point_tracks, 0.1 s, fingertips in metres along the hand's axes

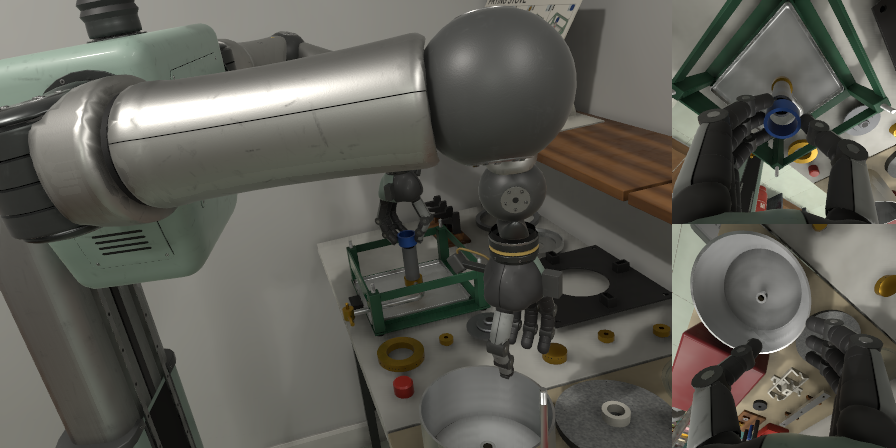R 244 172 726, 15 91 38, 63 -38 67, 49, tips 0 -35 145, 23 32 146, 0 33 146, -23 33 147. L 154 22 1157, 18 90 40, 80 10 -59, 36, tips 0 26 145, 23 -20 146, 0 -28 147, -23 -21 146. Base. Camera 1448, -17 -91 -38
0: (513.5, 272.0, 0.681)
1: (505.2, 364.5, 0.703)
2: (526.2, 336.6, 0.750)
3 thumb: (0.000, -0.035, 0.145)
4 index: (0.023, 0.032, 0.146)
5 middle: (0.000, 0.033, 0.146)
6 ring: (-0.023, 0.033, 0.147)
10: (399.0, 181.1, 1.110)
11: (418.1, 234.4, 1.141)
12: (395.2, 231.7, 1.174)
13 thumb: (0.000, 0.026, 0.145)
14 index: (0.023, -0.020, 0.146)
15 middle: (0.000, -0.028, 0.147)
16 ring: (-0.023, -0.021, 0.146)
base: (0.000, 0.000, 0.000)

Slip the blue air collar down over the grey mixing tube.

0: (513.5, 272.1, 0.681)
1: (505.2, 364.5, 0.703)
2: (526.1, 336.6, 0.750)
4 index: (0.023, 0.032, 0.147)
5 middle: (0.000, 0.033, 0.147)
10: (399.7, 184.2, 1.116)
11: (415.8, 236.6, 1.152)
12: (399.1, 234.6, 1.176)
13 thumb: (0.000, 0.021, 0.144)
15 middle: (0.000, -0.018, 0.145)
